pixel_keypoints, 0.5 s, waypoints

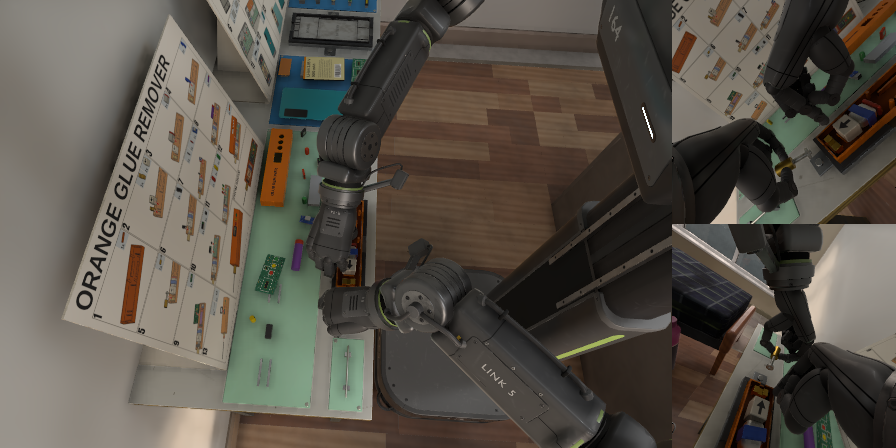R 9 69 678, 5 60 80, -31 77 -55, 0, tips 17 37 68, 15 38 104, 5 37 62, -8 34 56, -19 32 50. L 13 139 658, -2 45 89, 99 10 -3, 3, tips 13 -27 91, 16 -47 93, 5 -38 53, -9 -36 47, -18 -35 43. Base. Camera 687, 2 -45 -89

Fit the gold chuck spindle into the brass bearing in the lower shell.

R501496500t500500500i500502500m500499500r500500500l500500500 L513596500514633500503631500t501493497i501508495m500500500r500501500l501501501 B500500500
